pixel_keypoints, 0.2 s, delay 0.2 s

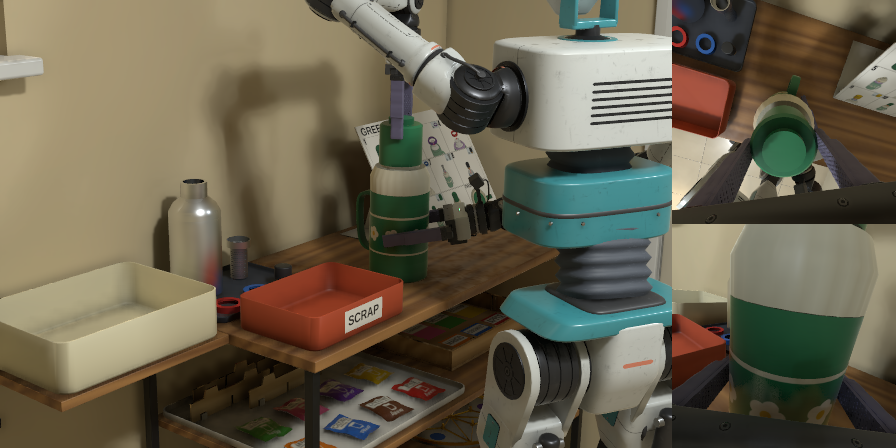R 111 16 2259, -98 15 11, 6 -27 96, 123. L 133 -194 2199, 0 96 28, 24 -27 93, 87. Base. Camera 725, 0 -96 -27

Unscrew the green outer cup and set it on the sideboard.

R608497500551523502552497498 L564267500549350495578360504 B500500500
